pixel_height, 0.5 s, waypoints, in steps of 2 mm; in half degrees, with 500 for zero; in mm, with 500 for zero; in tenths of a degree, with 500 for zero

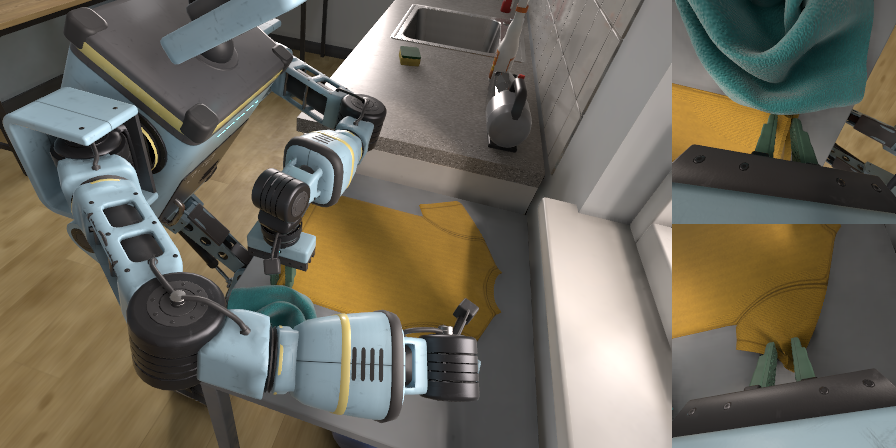R 201 620 354, 16 85 50, 95 0 -31, 21. L -54 623 516, 0 100 0, -95 0 30, 19. Base. Camera 1437, 5 67 74, 100 -8 0

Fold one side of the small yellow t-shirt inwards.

R426364407500500500489 L284281406501500500490 B500500500
